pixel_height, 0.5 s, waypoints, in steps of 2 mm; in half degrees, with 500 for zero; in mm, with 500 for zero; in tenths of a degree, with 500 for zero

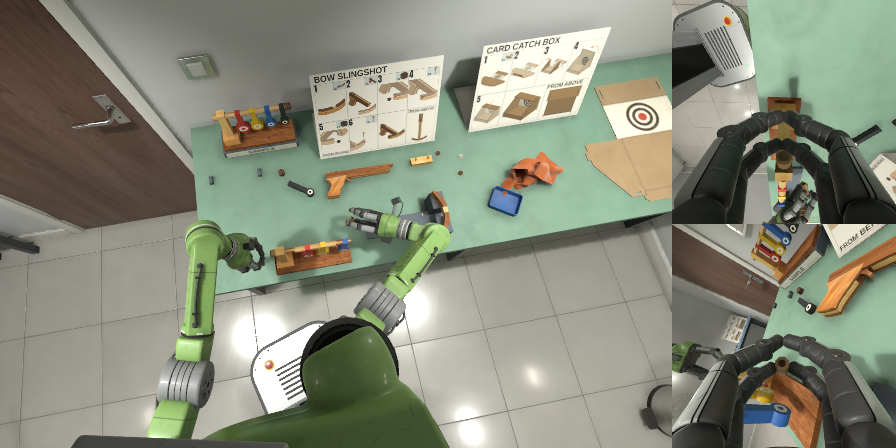R 58 1094 347, -90 27 34, 40 84 38, 0, tips 18 -7 146, 18 6 146, -18 12 147, -18 -16 147. L -229 1050 209, 25 97 5, -18 0 98, 0, tips 19 6 146, 18 -7 146, -18 -8 146, -18 4 146. Base. Camera 2052, 0 96 28, 100 0 0

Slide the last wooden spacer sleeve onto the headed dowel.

R368228490450549549500t500501499i500497499m500493498r500506498 L254256501t500498499i500504498m500503499r500496499 B500500500
